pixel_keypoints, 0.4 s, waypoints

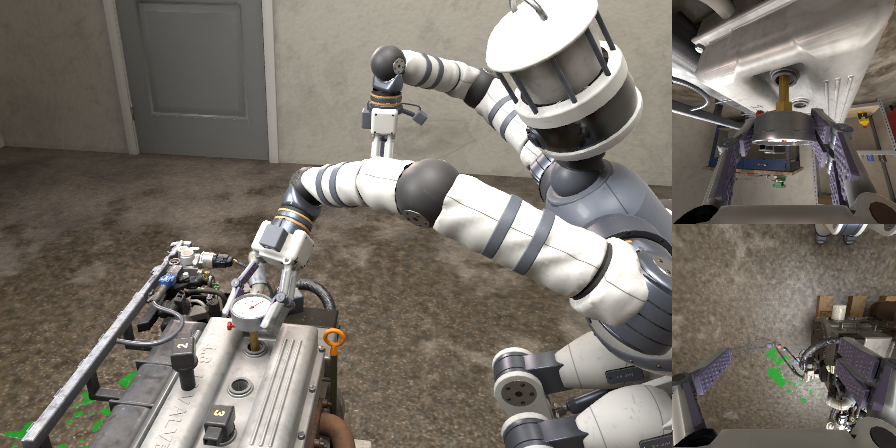R 99 -112 1198, -1 89 46, -13 46 -88, 120. L -131 140 865, -38 88 -30, 88 24 -41, 66. Camera 1167, 1 -89 -46

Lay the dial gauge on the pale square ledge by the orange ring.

R548341500 L448462464436572459400557469
